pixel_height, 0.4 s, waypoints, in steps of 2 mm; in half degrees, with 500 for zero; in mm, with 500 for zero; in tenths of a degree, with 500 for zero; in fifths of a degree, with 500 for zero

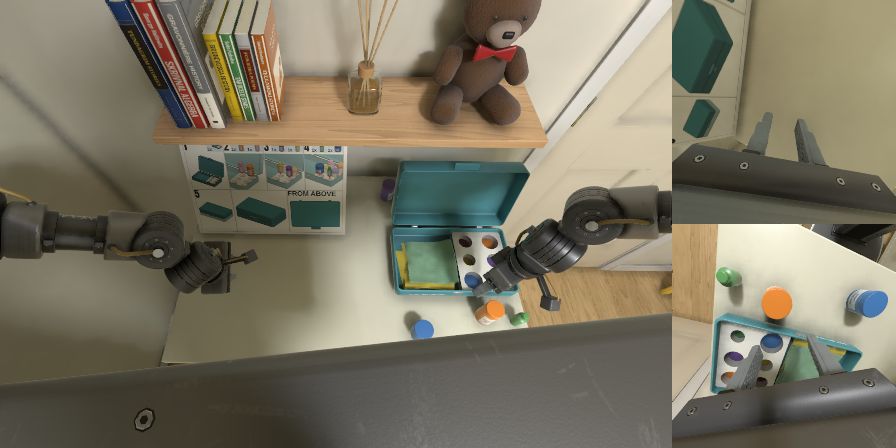R 356 708 242, -12 99 0, -86 -10 -50, 62. L -259 733 295, 0 93 37, 3 37 -93, 32. Base. Head -6 60. Camera 1619, 0 87 50, 100 0 0

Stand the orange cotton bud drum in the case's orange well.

R501304453502471487500 L230266443 B500500500
